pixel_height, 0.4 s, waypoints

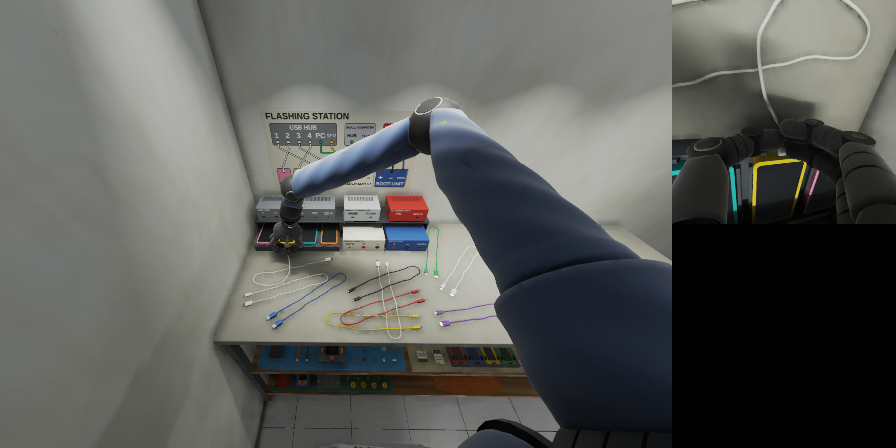R -224 717 673, -26 96 14, -97 -25 -5, 0, tips 0 -11 159, 15 5 158, -15 13 162. Base. Camera 755, 0 65 76, 100 0 0

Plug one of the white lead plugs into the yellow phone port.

R284247039500500500500t500508494i500497498m500490494 B500500500
